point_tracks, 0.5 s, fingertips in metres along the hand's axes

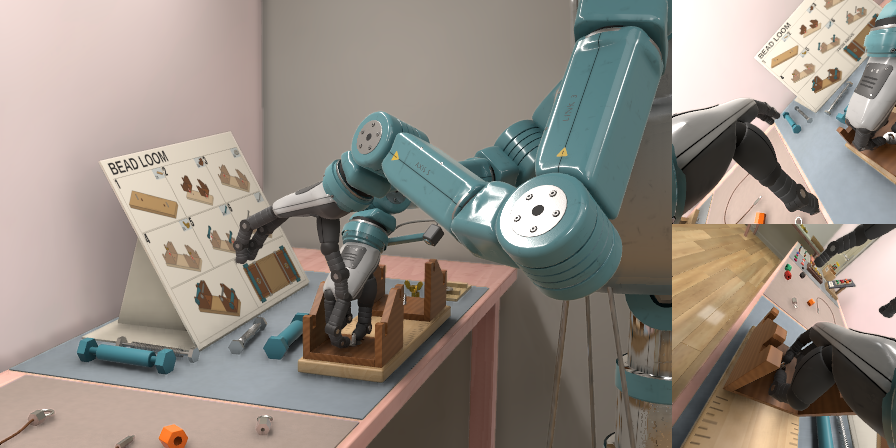R 19 165 1469, -1 98 19, -54 16 -83, 6, tips 18 33 106, 18 63 108, 6 44 63. L -53 63 1341, -18 94 29, 84 30 -46, 96, tips 15 24 116, 21 -117 118, 4 -118 119. Base. Camera 471, 0 -98 -19
0: (349.6, 258.8, 1.446)
1: (353.8, 342.9, 1.480)
2: (343.6, 347.7, 1.458)
3 thumb: (0.018, 0.033, 0.106)
4 index: (0.018, 0.063, 0.108)
5 middle: (0.006, 0.044, 0.063)
10: (308.9, 181.7, 1.306)
11: (331.1, 289.6, 1.315)
12: (254.2, 259.0, 1.368)
13 thumb: (0.015, 0.024, 0.116)
14 index: (0.021, -0.117, 0.118)
15 middle: (0.004, -0.118, 0.119)
base: (0.000, 0.000, 0.000)

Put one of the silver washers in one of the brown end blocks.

0: (349.6, 258.7, 1.446)
1: (355.6, 341.9, 1.484)
2: (341.5, 348.5, 1.454)
3 thumb: (0.017, 0.024, 0.107)
4 index: (0.017, 0.069, 0.108)
5 middle: (0.006, 0.043, 0.069)
14 index: (0.021, -0.117, 0.117)
15 middle: (0.004, -0.117, 0.119)
